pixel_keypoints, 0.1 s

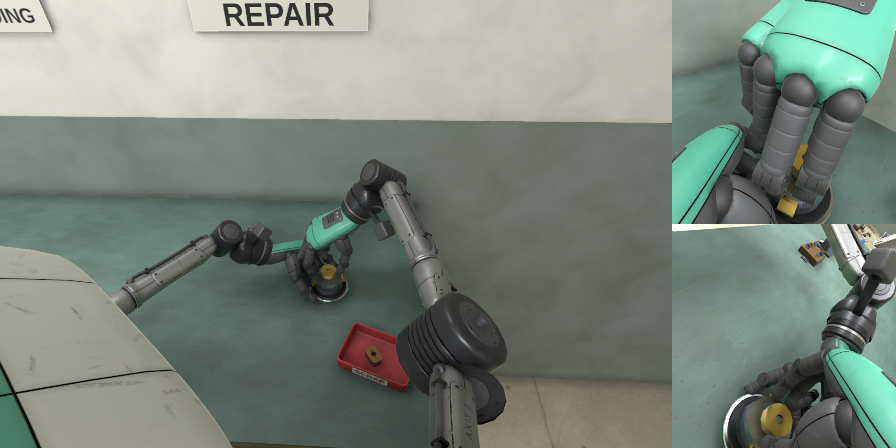R -16 89 844, 2 75 66, -99 10 -8, 34, tips 15 23 125, 24 71 126, 6 71 126, -10 40 66, -21 39 60. L -26 124 880, 58 80 15, -59 54 -60, 46, tips 16 -8 125, 15 -94 126, 6 -45 63, -10 -43 56, -22 -41 51. Base. Camera 687, -2 -75 -66

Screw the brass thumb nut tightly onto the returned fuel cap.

R490499501505564501478569501t500499500i500500500m500500500r500500500l500500500 L452519500479600506494578496t500475497i501526500m500500501r500500500l500500500 B500500500
